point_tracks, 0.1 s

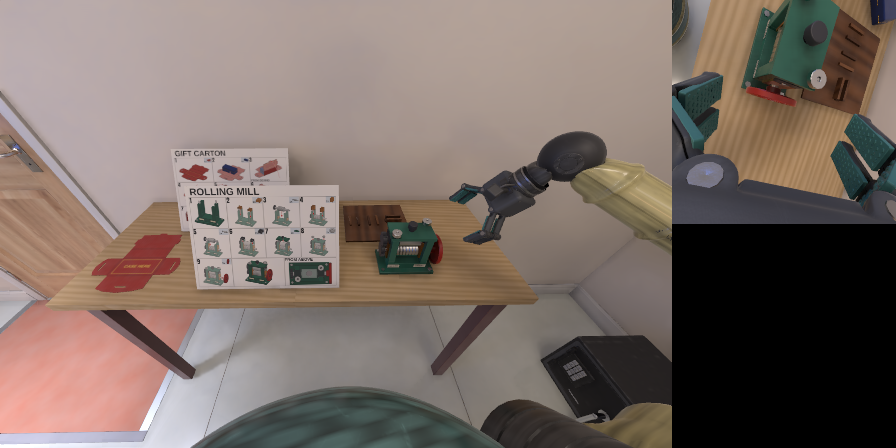R 332 -10 586, -39 48 79, -2 -86 51, 112. Camera 1360, 0 -76 -65
0: (507.5, 192.4, 0.492)
1: (470.2, 242.0, 0.552)
2: (454.7, 199.1, 0.620)

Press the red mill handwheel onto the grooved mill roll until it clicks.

0: (509.6, 189.6, 0.487)
1: (471.9, 240.1, 0.547)
2: (455.9, 197.1, 0.616)
